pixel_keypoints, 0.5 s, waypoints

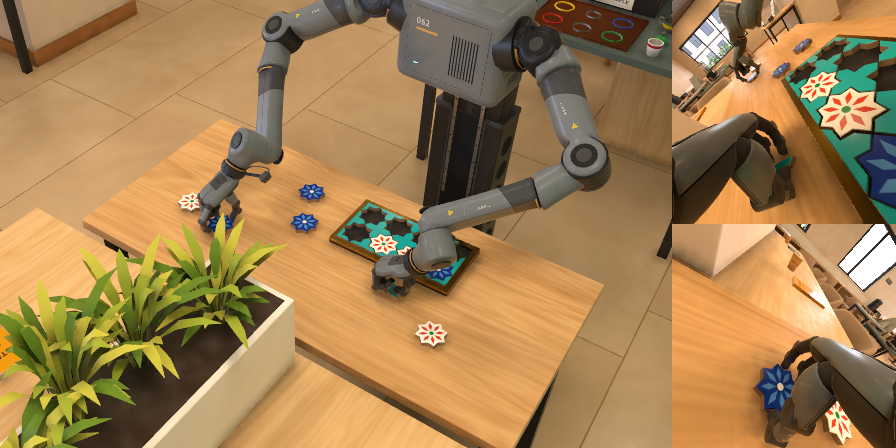R -298 -5 1998, -3 73 68, -81 38 -44, 40, tips 17 8 116, 27 85 118, 6 44 75, -13 41 67. L 129 156 1850, -3 75 67, 88 33 -33, 6, tips 17 -30 108, 25 -62 109, 6 -44 75, -13 -40 67. Base. Camera 1364, 3 -74 -67

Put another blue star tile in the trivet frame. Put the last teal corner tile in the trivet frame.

R380443501392491500374502501t500506493i500494493m500500500r500500500 L557542500557598501549594499t500494500i499505500m500500501r500500501 B500500500
